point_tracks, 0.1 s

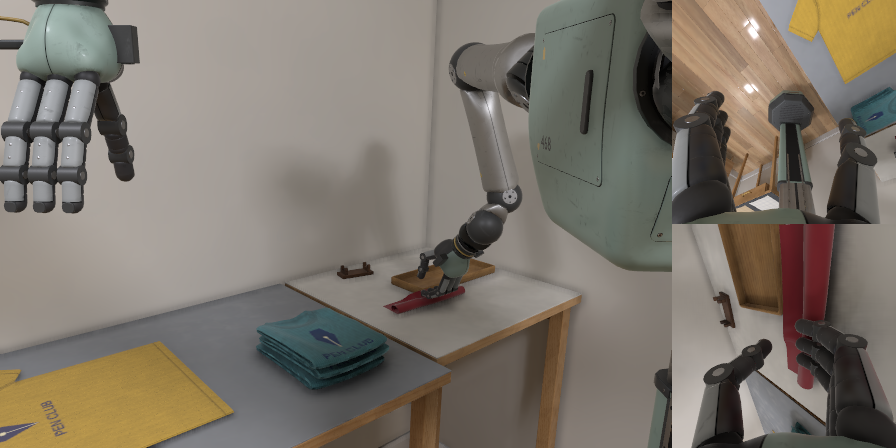R 227 143 1345, -42 59 69, 45 80 -40, 27, tips 0 -23 145, 23 22 147, 0 22 146, -23 22 147. L -226 -42 497, 0 97 24, 5 -24 97, 126, tips 0 76 145, 23 -74 147, 0 -74 147, -23 -74 147. Base. Camera 521, 0 -97 -24
0: (454.1, 254.4, 1.261)
1: (421.6, 273.0, 1.354)
2: (431.5, 288.9, 1.335)
3: (0.000, -0.023, 0.145)
4: (0.023, 0.022, 0.147)
5: (0.000, 0.022, 0.146)
6: (-0.023, 0.022, 0.147)
10: (73.5, 38.6, 0.468)
11: (122.5, 165.6, 0.568)
12: (42.8, 191.4, 0.426)
13: (0.000, 0.076, 0.145)
14: (0.023, -0.074, 0.147)
15: (0.000, -0.074, 0.147)
16: (-0.023, -0.074, 0.147)
base: (0.000, 0.000, 0.000)

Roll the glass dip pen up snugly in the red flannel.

0: (451.3, 258.3, 1.256)
1: (418.8, 276.7, 1.349)
2: (428.7, 292.8, 1.330)
3: (0.000, -0.024, 0.145)
4: (0.023, 0.021, 0.147)
5: (0.000, 0.022, 0.147)
10: (73.6, 38.7, 0.468)
11: (122.6, 165.6, 0.568)
12: (43.0, 191.4, 0.427)
